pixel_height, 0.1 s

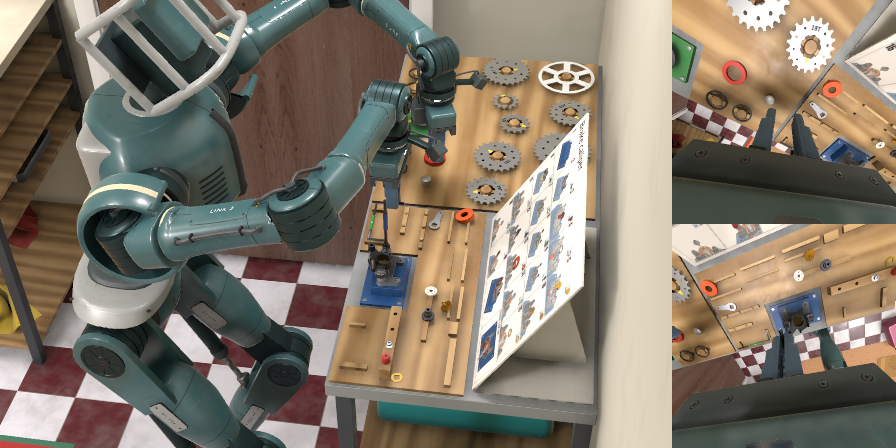R 35 1252 1447, 2 100 1, -26 2 -97, 4. L 121 1315 1656, -1 100 0, 16 0 -99, 24. Base. Camera 1428, -3 67 74, 100 5 0

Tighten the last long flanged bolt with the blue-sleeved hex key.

R392198177500496500501 L435150112 B500500500
